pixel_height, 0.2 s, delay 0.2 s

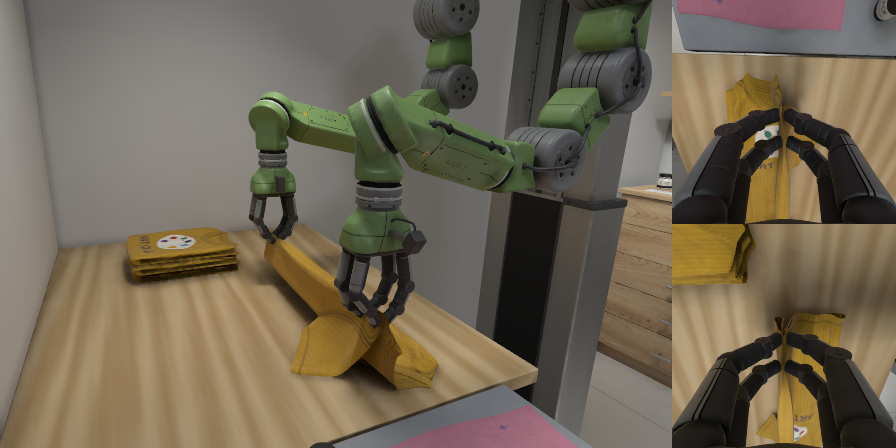R -127 273 921, 1 100 0, 89 -1 45, 1, tips 18 -8 147, 18 9 146, -18 6 146, -18 -10 147. L 58 272 558, 0 100 0, -89 0 -45, 0, tips 18 6 146, 18 -10 146, -18 -7 147, -18 9 147. Base. Camera 379, 1 26 97, 100 -3 0

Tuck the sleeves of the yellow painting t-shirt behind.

R285222130500500499499t500533478i500457467m500458466r500545466 L389291131500500500499t500469479i500543467m500544465r500454465 B500500500
